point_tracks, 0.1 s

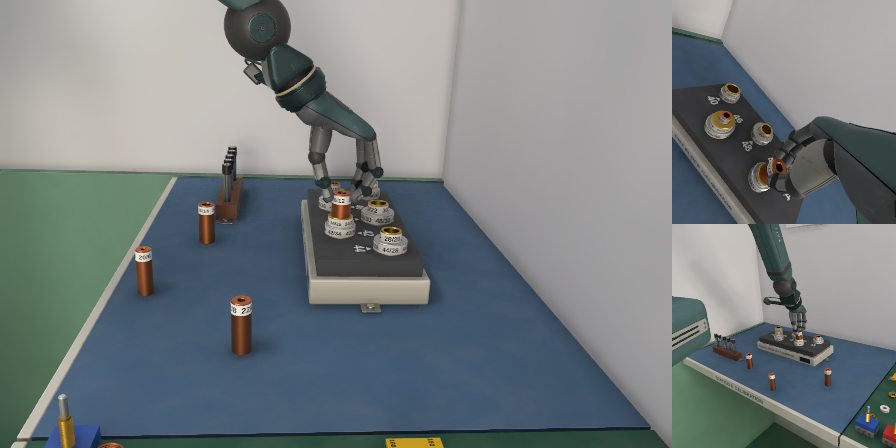R 6 -43 825, -4 94 34, 96 -5 26, 18, tips 15 31 125, 24 64 126, 7 64 125. Camera 356, 5 -94 -34
0: (344.2, 99.6, 0.783)
1: (325.8, 190.9, 0.819)
2: (353.6, 189.9, 0.830)
3: (0.015, 0.031, 0.125)
4: (0.024, 0.064, 0.126)
5: (0.007, 0.064, 0.125)

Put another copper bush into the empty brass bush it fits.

0: (343.7, 112.2, 0.789)
1: (331.0, 202.1, 0.827)
2: (347.8, 201.3, 0.833)
3: (0.016, 0.039, 0.123)
4: (0.023, 0.060, 0.124)
5: (0.007, 0.060, 0.124)
